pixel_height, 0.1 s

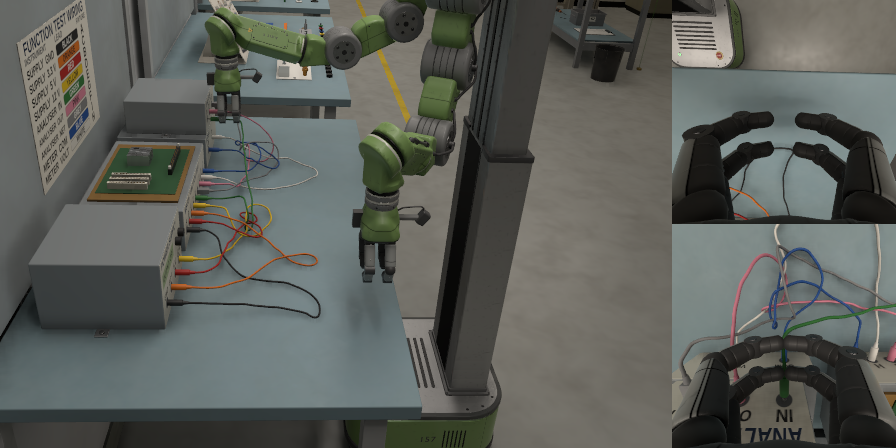R -253 662 1719, 4 100 0, 8 0 -100, 0, tips 19 -7 132, 18 7 132, -18 8 130, -18 -8 131. L 105 695 1053, -1 100 1, 6 1 -100, 20, tips 18 18 131, 18 -18 130, -18 -19 130, -18 18 131. Base. Camera 781, 2 49 87, 100 -5 0

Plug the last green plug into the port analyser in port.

R228120120500500500500t500519485i500472477m500475480r500525479 L373273086500500500500t500500500i500500500m500500500r500500500 B500500500
